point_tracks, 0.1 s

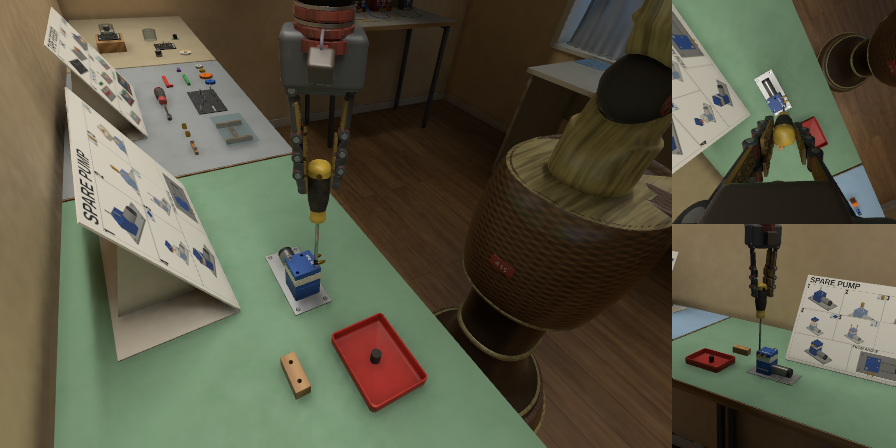R -23 -70 489, -6 75 65, 100 2 7, 31. Camera 533, 6 -75 -66
0: (321.2, 84.1, 0.410)
1: (299.7, 171.7, 0.487)
2: (336.8, 172.7, 0.491)

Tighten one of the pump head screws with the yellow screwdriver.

0: (322.6, 86.7, 0.414)
1: (312.6, 171.9, 0.495)
2: (325.8, 176.7, 0.488)
